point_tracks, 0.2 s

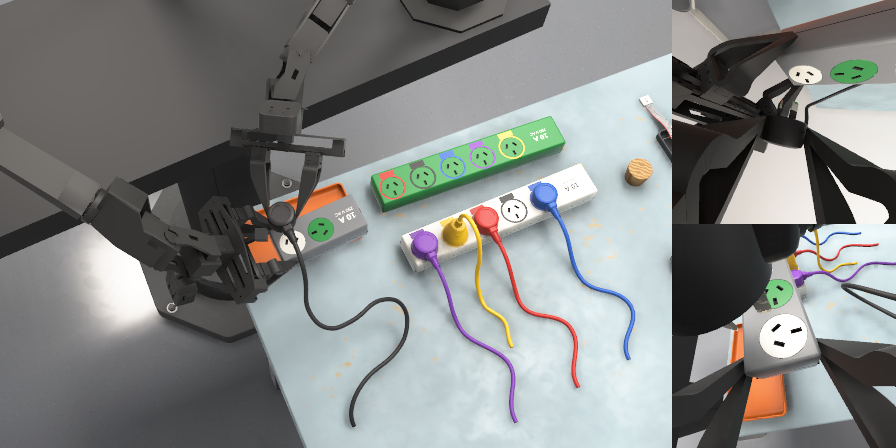R -77 34 1272, 67 2 74, 41 82 -40, 54. L -71 -20 1204, -10 99 10, 99 11 -9, 36. Camera 2094, 2 -42 -91
0: (215.1, 247.4, 1.184)
1: (270.5, 225.8, 1.287)
2: (291.1, 269.6, 1.258)
10: (289.9, 118.2, 1.192)
11: (302.2, 210.5, 1.202)
12: (260.7, 206.0, 1.207)

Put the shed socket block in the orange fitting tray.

0: (208.8, 245.9, 1.175)
1: (266.1, 226.0, 1.276)
2: (284.6, 263.5, 1.251)
10: (289.6, 121.5, 1.194)
11: (298.2, 213.3, 1.204)
12: (264.1, 209.6, 1.208)
